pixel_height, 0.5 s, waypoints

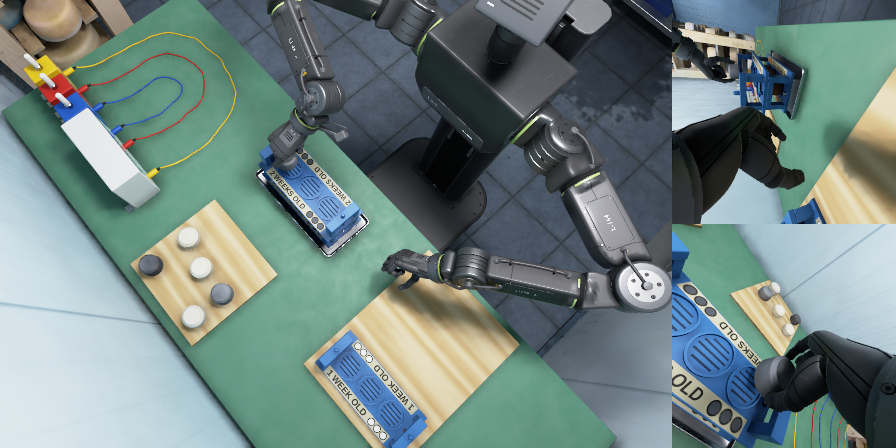R -107 951 433, -15 98 15, -73 -1 -68, 29, tips 13 12 104, 13 71 105, 5 37 54, -8 35 49, -18 34 44. L 146 1024 158, -47 77 -43, 66 -1 -75, 30, tips 12 -10 105, 13 -68 105, 5 -36 63, -8 -34 55, -18 -33 50. Base. Camera 1123, 1 96 27, 100 -1 0

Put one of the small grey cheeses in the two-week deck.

R290162123501502499485t500508499i500492500m500500500r500500500l500500500 L392276098500500500501t500500500i500500500m500500500r500500499l500500500 B500500500
